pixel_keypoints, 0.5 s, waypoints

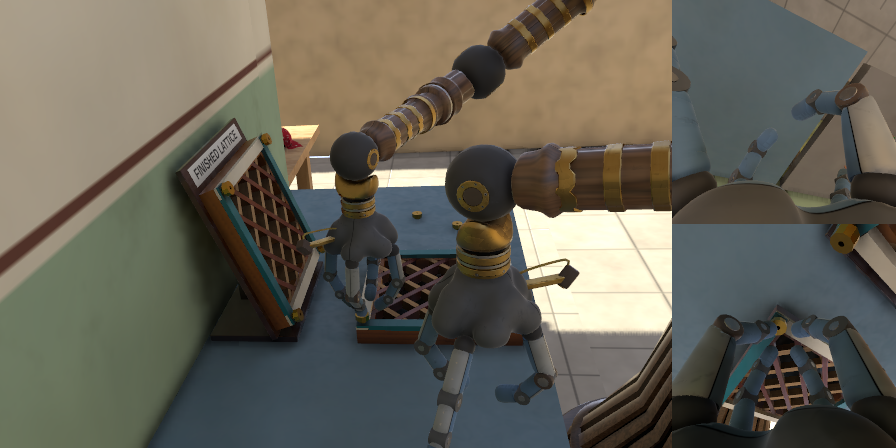R 55 141 1193, 9 90 42, 32 -43 85, 34, tips 0 -27 179, 27 0 179, 0 26 179, -26 0 178. L 183 210 804, 9 90 42, 85 15 -51, 33, tips 0 26 163, 146 0 157, 0 -26 162, -146 0 158. Base. Camera 713, -9 -90 -42

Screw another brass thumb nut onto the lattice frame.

R574461623581548617571530619t500500500i500500500m500500499r500500500 L645627501667758499622739502t500499500i500500500m500501500r500500500 B500500500
